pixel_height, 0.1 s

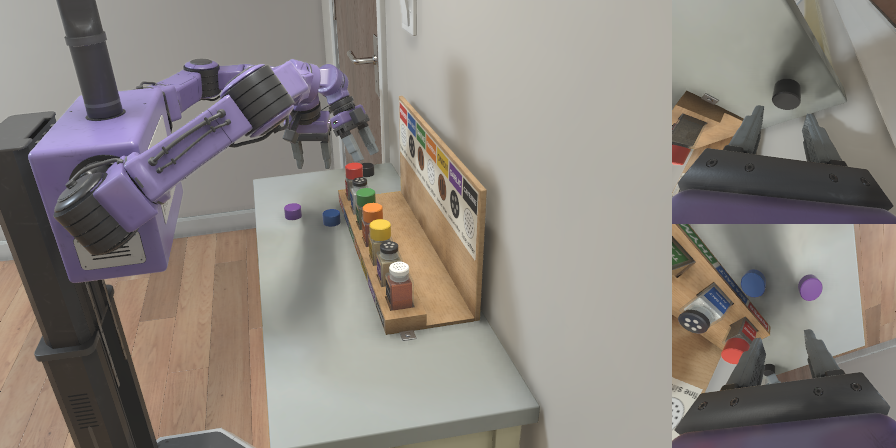R -88 525 1288, 4 97 26, -99 0 17, 54. L 37 599 1504, 39 86 -34, 66 0 75, 54. Base. Camera 660, -3 47 88, 100 7 0

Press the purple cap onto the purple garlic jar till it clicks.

R295179094494488501500 L364153060 B500500500
